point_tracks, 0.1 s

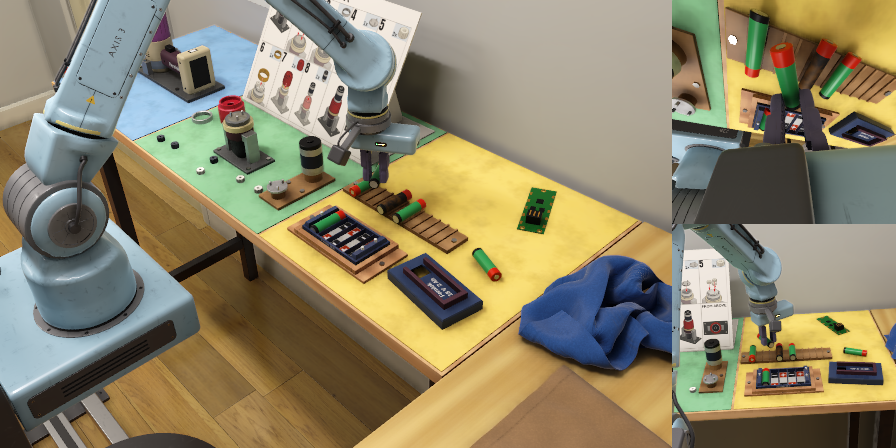R 57 -83 1168, 7 80 60, 95 14 -29, 16. Camera 1549, -6 -80 -60
0: (366.9, 105.7, 1.096)
1: (359.4, 170.6, 1.173)
2: (380.6, 173.2, 1.163)

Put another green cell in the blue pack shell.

0: (346.7, 122.9, 1.063)
1: (345.5, 188.4, 1.139)
2: (356.2, 191.7, 1.130)
